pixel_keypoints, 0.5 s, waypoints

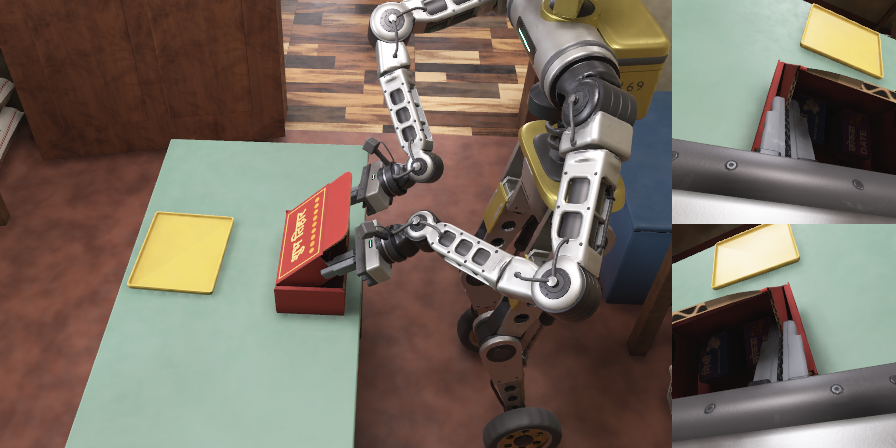R -2 -43 1555, -84 32 44, 14 -64 75, 2. L -14 87 1425, -84 36 40, -1 -76 65, 2. Base. Camera 1190, -1 -70 -71

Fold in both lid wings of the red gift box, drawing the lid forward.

R548438501496480493500456507 L546536500492562500492573502 B500500500
